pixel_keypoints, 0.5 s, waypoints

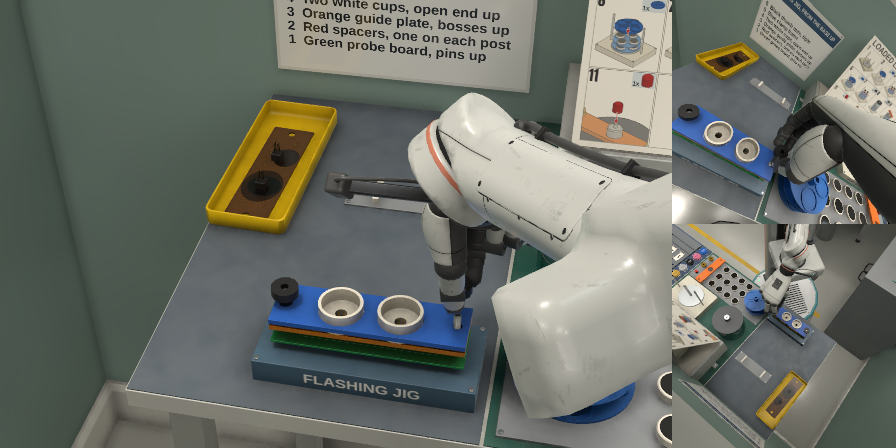R 124 58 1141, 3 76 65, 23 -64 74, 19, tips 22 44 176, 34 83 178, 8 86 178, -14 60 80, -31 60 72. Base. Camera 892, -3 -77 -63

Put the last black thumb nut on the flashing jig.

R624461495618613498621588489t501515496i499493498m500492497r500500500l501499501 B499500500
